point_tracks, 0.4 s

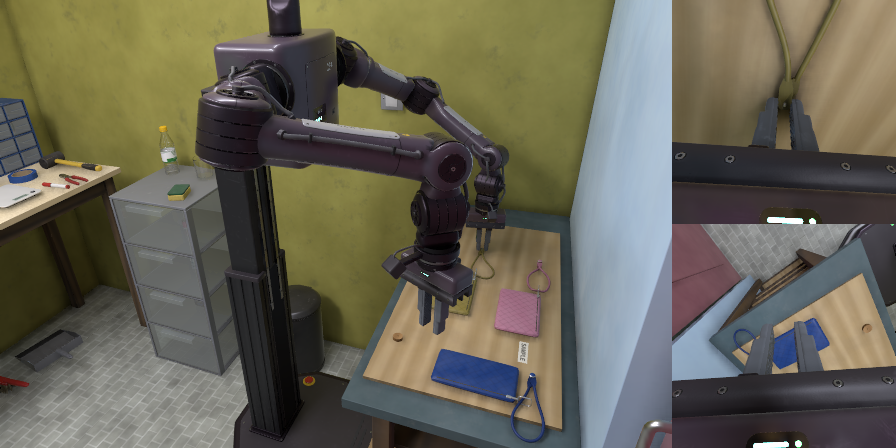R 161 164 794, 5 88 47, -63 -34 70, 20. L 451 68 1462, 5 89 46, -98 -5 20, 12. Base. Camera 1650, -4 -88 -47
0: (434.9, 259.9, 0.738)
1: (440.4, 326.4, 0.780)
2: (422.1, 315.0, 0.808)
10: (485.0, 210.0, 1.407)
11: (476.0, 244.6, 1.465)
12: (486.7, 245.2, 1.459)
base: (0.000, 0.000, 0.000)

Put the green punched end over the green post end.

0: (435.6, 260.1, 0.738)
1: (441.0, 326.5, 0.780)
2: (422.7, 315.1, 0.808)
10: (484.5, 214.1, 1.412)
11: (477.3, 248.5, 1.470)
12: (484.0, 248.9, 1.466)
